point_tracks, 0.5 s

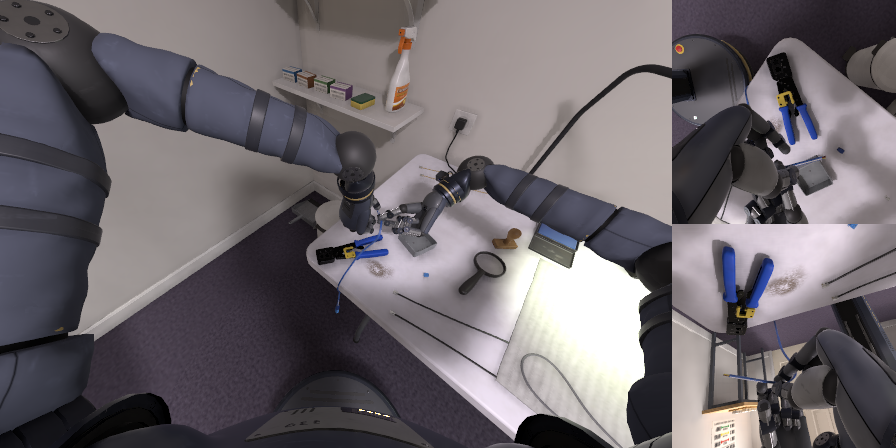R 114 -10 540, -100 3 3, 4 95 32, 0, tips 15 42 125, 17 51 126, 6 45 63, -10 43 56, -22 42 51. L 85 -29 539, 65 4 76, 54 -73 -42, 7, tips 15 -31 124, 15 -63 126, 6 -43 75, -10 -41 66, -22 -39 60. Base. Head 2 50. Camera 1322, 0 -65 -76
0: (432.4, 217.0, 0.537)
1: (382.2, 214.7, 0.537)
2: (382.0, 222.6, 0.544)
3: (0.015, 0.042, 0.125)
4: (0.017, 0.051, 0.126)
5: (0.006, 0.045, 0.063)
6: (-0.010, 0.043, 0.056)
7: (-0.022, 0.042, 0.051)
10: (339.0, 206.6, 0.447)
11: (374.0, 206.8, 0.533)
12: (367.1, 215.3, 0.545)
13: (0.015, -0.031, 0.124)
14: (0.015, -0.063, 0.126)
15: (0.006, -0.043, 0.075)
16: (-0.010, -0.041, 0.066)
17: (-0.022, -0.039, 0.060)
base: (0.000, 0.000, 0.000)
head: (0.041, 0.865)

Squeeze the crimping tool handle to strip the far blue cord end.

0: (432.4, 216.9, 0.537)
1: (382.2, 214.6, 0.537)
2: (382.0, 222.5, 0.543)
3: (0.016, 0.055, 0.121)
4: (0.019, 0.041, 0.122)
6: (-0.011, 0.043, 0.057)
7: (-0.022, 0.042, 0.052)
10: (339.1, 219.7, 0.476)
11: (375.4, 209.0, 0.550)
12: (372.5, 215.8, 0.560)
13: (0.015, -0.036, 0.122)
14: (0.016, -0.056, 0.124)
15: (0.006, -0.044, 0.073)
16: (-0.010, -0.040, 0.065)
17: (-0.021, -0.039, 0.059)
